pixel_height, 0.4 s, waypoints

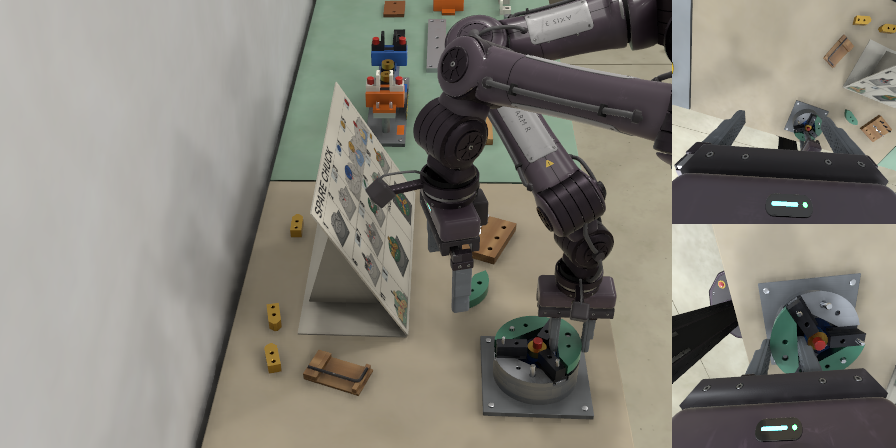R 309 1078 1075, 0 100 0, -100 0 10, 37. L 100 794 927, 0 100 0, -16 0 99, 110. Base. Camera 1161, -3 61 79, 100 5 0

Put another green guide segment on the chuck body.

R568344077500500500490 L447270367 B500500500
